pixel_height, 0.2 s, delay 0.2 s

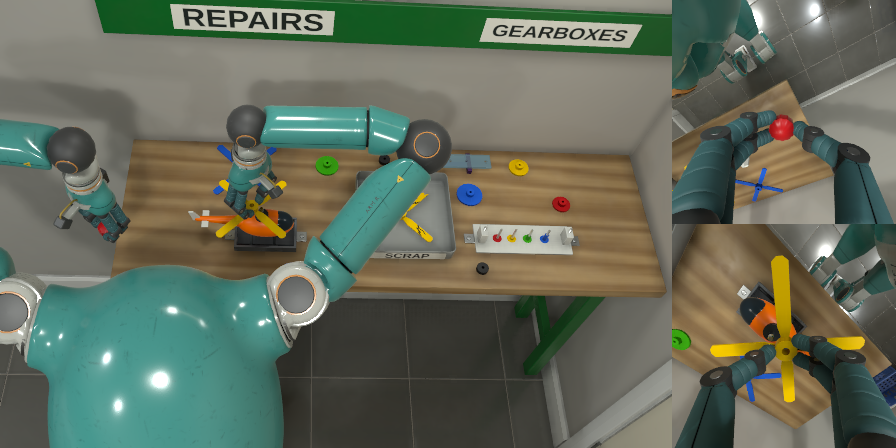R -82 1199 776, 1 100 -1, -70 0 -72, 17, tips 0 -17 145, 12 16 147, -12 17 147. L -348 1166 692, 1 100 1, -87 0 50, 17, tips 0 17 144, 12 -16 146, -12 -17 146. Base. Camera 1342, 6 85 52, 100 -7 0

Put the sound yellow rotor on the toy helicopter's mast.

R261200133501500500486t500511496i500492497m500491497 L103225176500500500485t500474487i500520492m500523490 B500500500
